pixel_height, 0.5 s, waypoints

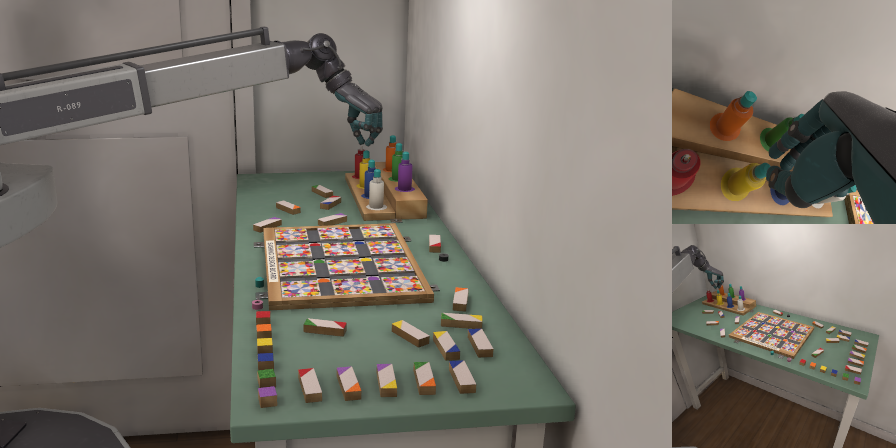R 71 425 1782, 0 100 0, 96 0 -27, 4, tips 16 38 122, 24 59 122, 6 55 123, -9 32 79, -18 32 70. Base. Camera 557, 0 34 94, 100 0 0

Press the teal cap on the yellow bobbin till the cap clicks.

R364149107500500500498t499501500i500498500m501501500r500499498l500501500
